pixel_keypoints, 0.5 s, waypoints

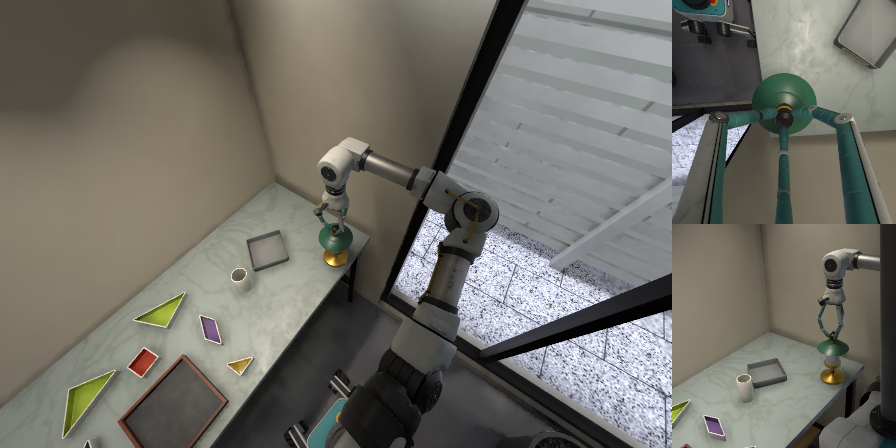R -1 15 924, 0 58 81, -34 -76 55, 23, tips 0 -17 198, 15 10 199, -16 9 199. Base. Camera 974, 0 -58 -81

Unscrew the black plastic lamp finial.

R499473499495513496502497501t500496500i504502500m496503500 B500500500
